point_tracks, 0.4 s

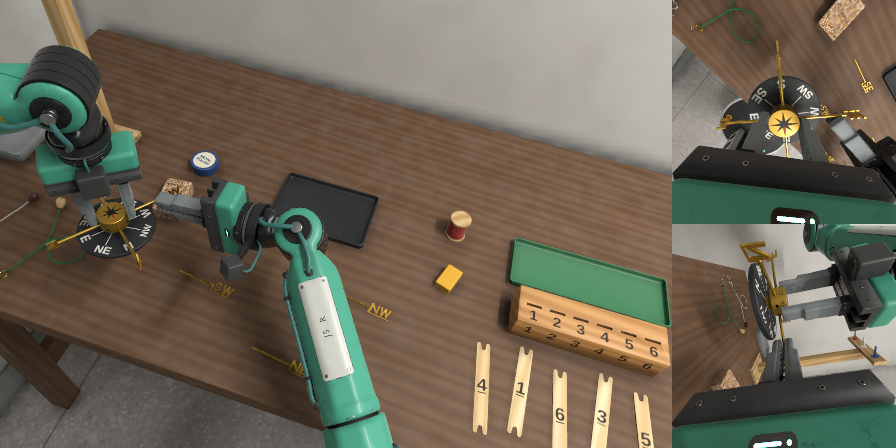R -249 -30 758, -96 -23 14, 4 -64 -77, 3. L -315 -17 722, -8 62 78, 93 -23 28, 40. Camera 782, 7 -62 -78
0: (241.8, 221.3, 0.741)
1: (166.7, 207.5, 0.767)
2: (163.4, 197.0, 0.750)
10: (84.1, 148.0, 0.629)
11: (131.9, 206.2, 0.731)
12: (86.8, 215.7, 0.714)

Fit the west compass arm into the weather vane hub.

0: (243.8, 219.8, 0.743)
1: (168.7, 206.9, 0.769)
2: (165.2, 195.8, 0.751)
10: (84.4, 146.5, 0.627)
11: (118.1, 207.8, 0.724)
12: (103.0, 211.1, 0.719)
